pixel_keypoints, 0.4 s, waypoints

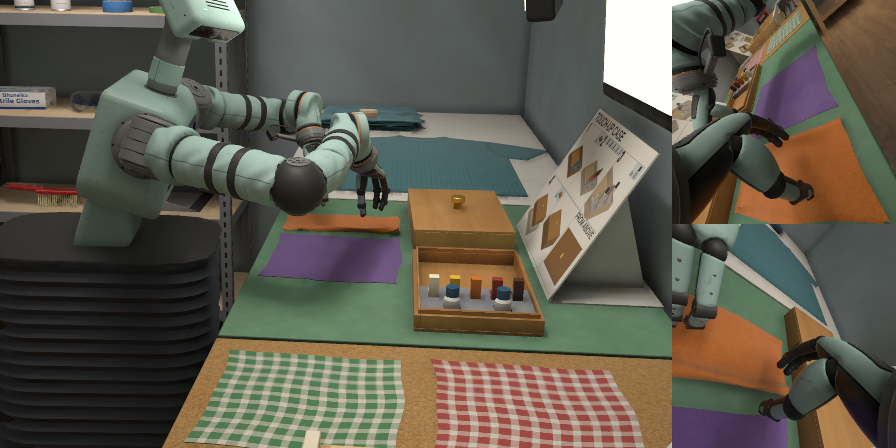R 73 -34 1740, 0 95 31, 59 -25 77, 44, tips 12 11 105, 20 67 105, 6 68 105. L -47 -60 1819, -1 96 29, -39 -28 88, 60, tips 13 -3 105, 20 -76 106, 6 -76 106. Base. Camera 553, 1 -95 -30

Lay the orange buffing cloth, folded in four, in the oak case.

R513390512500477519524471504t500500500i500500500m500500500 L501376518488451511513460525t500500499i500501499m500500500 B500500500
